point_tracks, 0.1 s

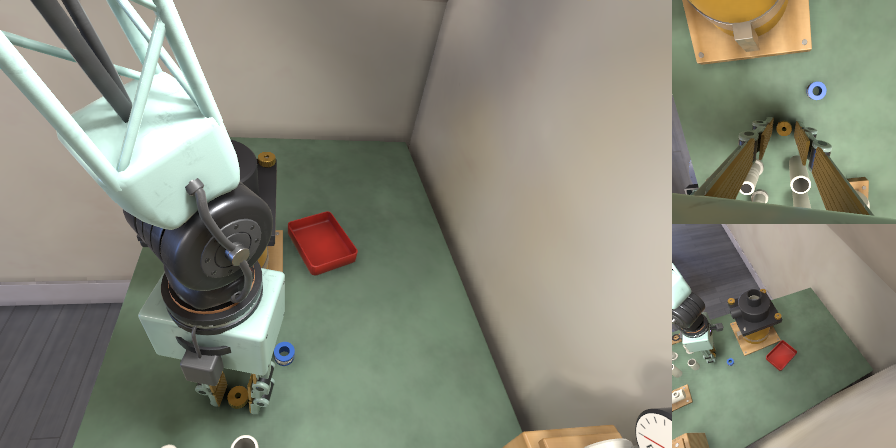R -139 235 534, -10 71 70, 98 18 -4, 44. Camera 581, 9 -71 -70
0: (227.4, 350.0, 0.450)
1: (214.1, 386.4, 0.535)
2: (258.2, 395.3, 0.532)

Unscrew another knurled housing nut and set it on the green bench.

0: (226.1, 344.3, 0.440)
1: (213.0, 381.5, 0.526)
2: (257.5, 392.1, 0.522)
